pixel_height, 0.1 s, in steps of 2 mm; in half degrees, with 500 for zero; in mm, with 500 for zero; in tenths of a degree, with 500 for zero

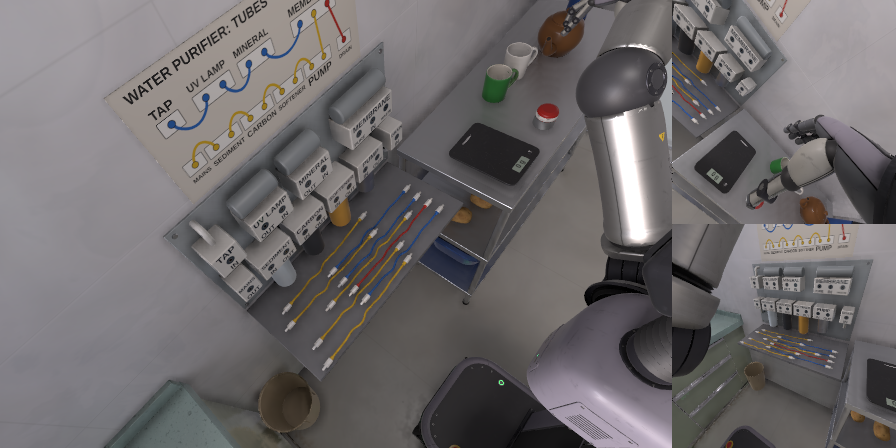R 417 485 662, 0 100 -1, -74 0 67, 81, tips 13 -10 103, 18 89 104, 3 90 105, -11 90 102. Base. Camera 1786, -13 85 51, 99 15 0

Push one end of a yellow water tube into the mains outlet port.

R593036652500500500500 B511485511
